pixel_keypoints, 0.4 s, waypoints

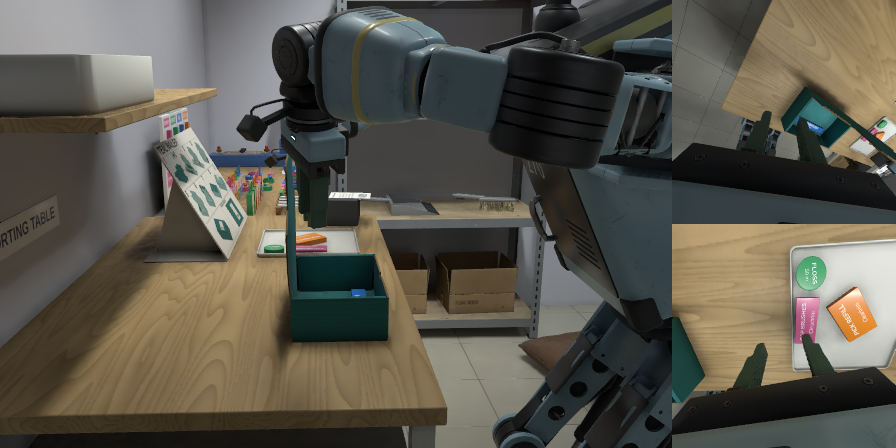R -59 -12 1442, 1 97 23, -20 -23 95, 49. L -32 -17 846, -1 88 47, -38 -44 81, 36. Base. Camera 439, -1 -97 -25

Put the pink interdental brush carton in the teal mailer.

R470435536469516536471505536 L475351500 B500500500
